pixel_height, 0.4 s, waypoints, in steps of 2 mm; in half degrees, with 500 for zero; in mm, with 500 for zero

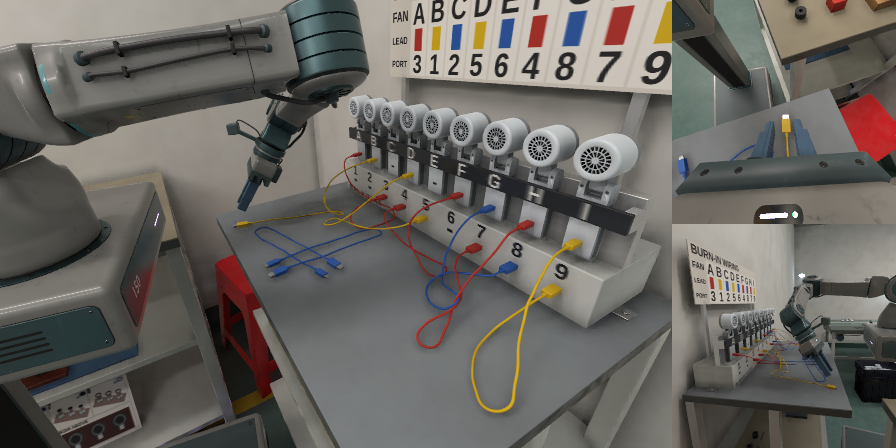R -237 311 728, -55 83 -14, -24 0 97, 26. Camera 1173, -3 46 88, 100 7 0

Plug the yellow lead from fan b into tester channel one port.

R245220407500502501500
